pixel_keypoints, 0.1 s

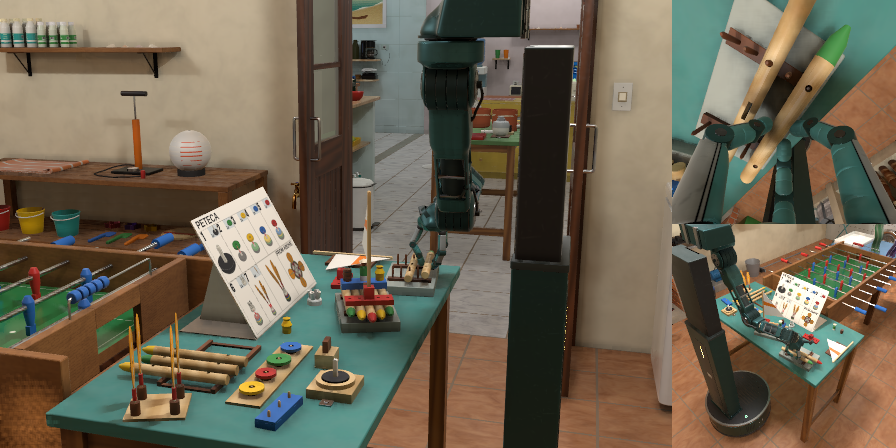R 258 102 2151, -9 97 24, 98 13 -16, 21, tips 0 -24 153, 14 8 150, -14 8 151. Base. Camera 668, -1 -97 -23

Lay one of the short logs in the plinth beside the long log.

R599494501589557500598559501t500516493i498492497m502492497 B500500500
